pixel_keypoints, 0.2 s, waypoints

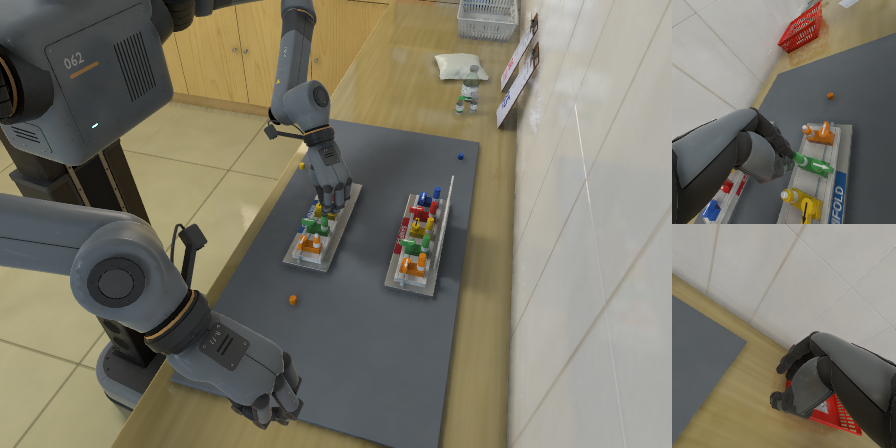R -85 195 527, 1 72 69, 93 25 -28, 28, tips 17 24 123, 25 68 125, 6 69 124, -13 40 67. L -19 -35 986, 0 74 68, -48 -59 64, 0, tips 16 -40 123, 24 -51 123, 6 -50 124, -13 -41 61. Base. Camera 755, 0 -72 -69

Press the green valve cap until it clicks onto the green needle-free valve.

R412667500407742501446766499t500500500i500500500m500500500r500500500 L480418461477479475487499457t500516501i502481502m500482500r500501505 B500500501
